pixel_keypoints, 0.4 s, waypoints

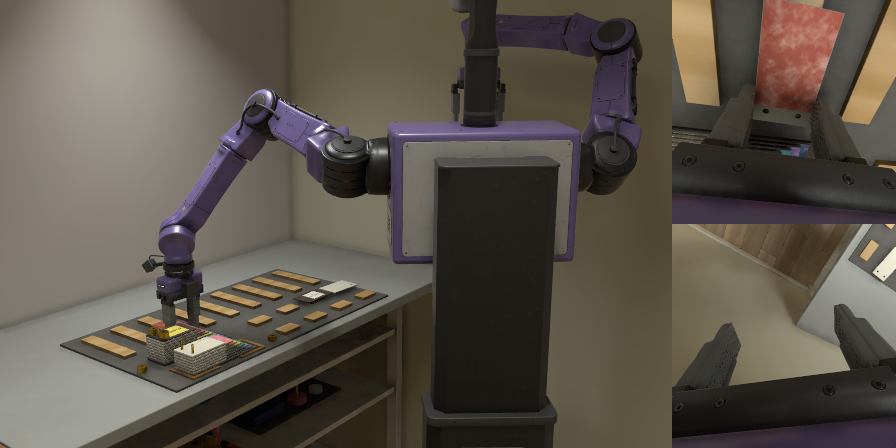R 339 -252 1930, 1 97 24, -100 1 0, 94. L -348 231 1817, 1 97 24, 65 -18 73, 55. Base. Camera 678, -1 -97 -24

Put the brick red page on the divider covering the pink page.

R641267500 L343543485358616482332626488 B500500500
